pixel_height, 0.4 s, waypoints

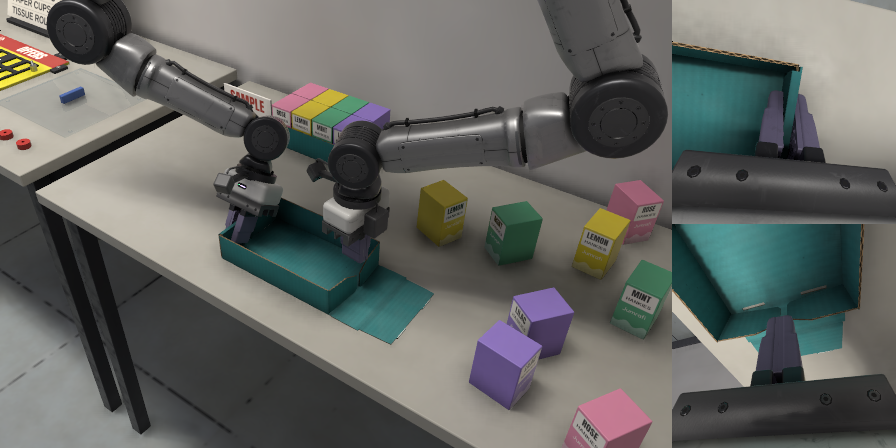R 36 635 749, 0 100 0, 67 0 74, 0. L -163 685 848, -31 85 -43, -81 0 58, 7. Base. Camera 715, 1 62 79, 100 -1 0

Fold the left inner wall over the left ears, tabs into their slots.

R383263079500577500500 L236237022496500503501 B500500500
